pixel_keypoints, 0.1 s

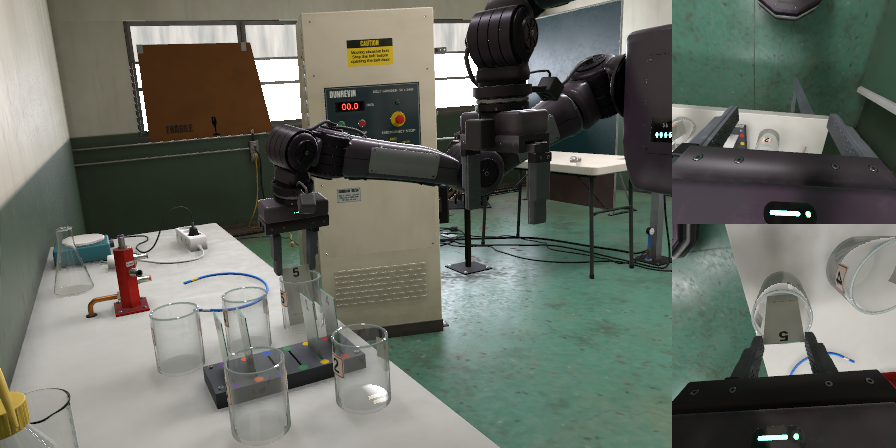R -72 71 958, -1 92 38, -92 15 -37, 50. L 214 -22 705, 7 97 21, 41 17 -90, 110. Camera 375, -7 -97 -21

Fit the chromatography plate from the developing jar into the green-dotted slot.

R456462500475554499440564501 L664331500701484500633463500
